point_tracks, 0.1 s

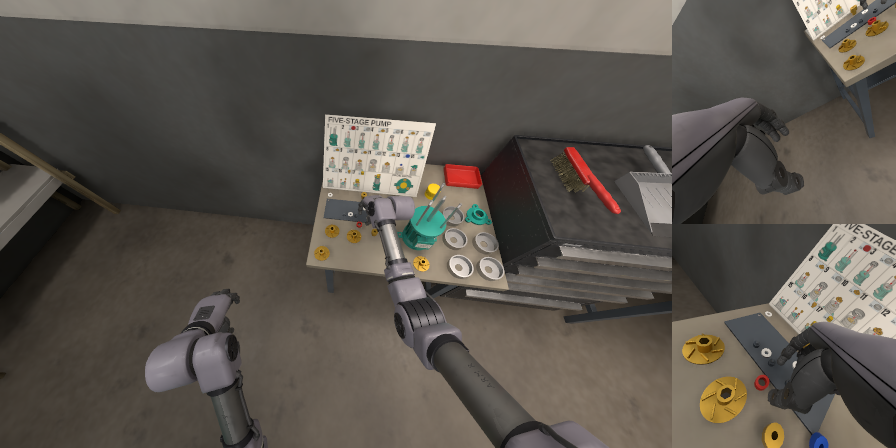R 114 -27 883, -16 53 83, -31 -83 47, 23, tips 15 21 125, 23 73 126, 5 44 74, -11 40 66, -27 38 60. L -286 251 615, -5 51 86, 12 86 -50, 59, tips 15 -10 125, 24 -84 126, 5 -84 125, -14 -85 122, -36 -84 109. Base. Camera 1574, 0 -49 -87
0: (373.1, 197.0, 0.783)
1: (365.9, 220.6, 0.873)
2: (361.9, 211.8, 0.893)
3: (0.015, 0.021, 0.125)
4: (0.023, 0.073, 0.126)
5: (0.005, 0.044, 0.074)
6: (-0.011, 0.040, 0.066)
7: (-0.027, 0.038, 0.060)
10: (212.8, 306.2, 0.512)
11: (229.3, 330.2, 0.595)
12: (232.5, 299.4, 0.635)
13: (0.015, -0.010, 0.125)
14: (0.024, -0.084, 0.126)
15: (0.005, -0.084, 0.125)
16: (-0.014, -0.085, 0.122)
17: (-0.036, -0.084, 0.109)
base: (0.000, 0.000, 0.000)

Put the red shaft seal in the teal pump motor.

0: (372.9, 197.0, 0.783)
1: (365.8, 220.6, 0.873)
2: (361.8, 211.8, 0.893)
7: (-0.028, 0.037, 0.059)
10: (212.7, 306.2, 0.512)
11: (229.3, 330.2, 0.595)
12: (232.5, 299.3, 0.635)
13: (0.015, -0.009, 0.125)
